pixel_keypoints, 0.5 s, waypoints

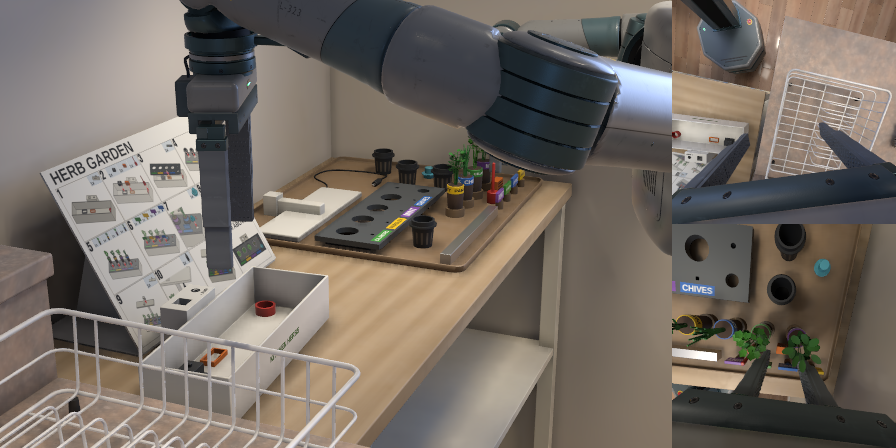R 343 -128 2239, 2 94 33, 44 -31 85, 50. L -106 8 1085, 2 94 33, -7 33 -94, 128. Base. Camera 697, -2 -94 -33

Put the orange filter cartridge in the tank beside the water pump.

R663351507655440507667426506 L389338500 B500500500
